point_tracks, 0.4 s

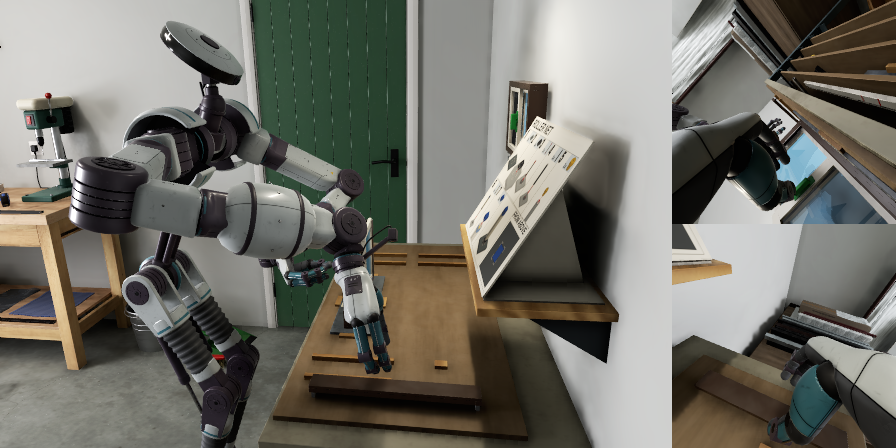R 91 248 1001, 35 89 29, -15 35 -92, 66, tips 21 15 153, 30 101 154, 6 101 154. L -34 132 1471, 93 -12 -34, 26 -44 86, 27, tips 21 -34 153, 30 -82 155, 6 -82 154. Base. Camera 653, -4 -96 -28
0: (361.3, 297.2, 0.966)
1: (382.8, 336.9, 1.040)
2: (380.1, 362.4, 0.961)
3: (0.021, 0.015, 0.153)
4: (0.030, 0.101, 0.154)
5: (0.006, 0.101, 0.154)
10: (285.7, 272.2, 1.511)
11: (325.4, 264.5, 1.491)
12: (320.8, 273.0, 1.450)
13: (0.021, -0.034, 0.153)
14: (0.030, -0.082, 0.155)
15: (0.006, -0.082, 0.154)
base: (0.000, 0.000, 0.000)

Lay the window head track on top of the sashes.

0: (363.9, 306.7, 0.970)
1: (385.1, 345.8, 1.044)
2: (382.6, 371.7, 0.965)
10: (285.7, 272.3, 1.511)
11: (325.3, 264.7, 1.491)
12: (320.8, 273.1, 1.450)
14: (0.030, -0.082, 0.154)
